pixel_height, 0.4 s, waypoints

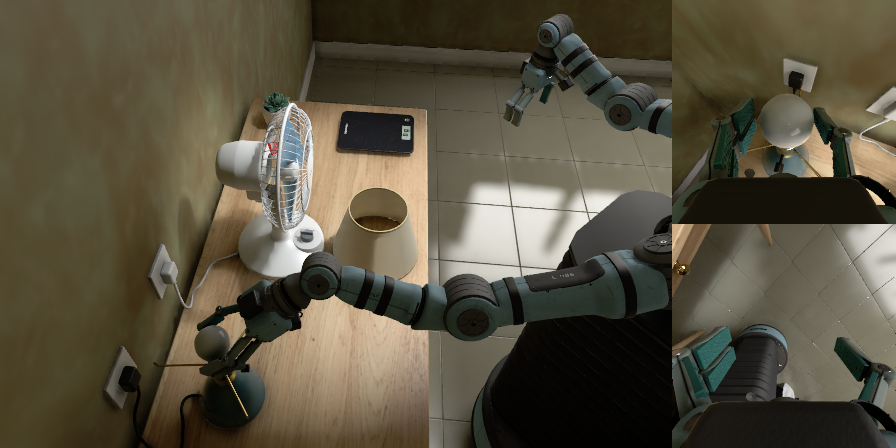R 500 888 1117, 0 100 0, 78 0 63, 120. L -211 821 412, -80 53 -26, -31 0 95, 74. Camera 1047, 0 77 64, 100 0 0

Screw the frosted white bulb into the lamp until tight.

R526111159500500500501 L210345227494479514481
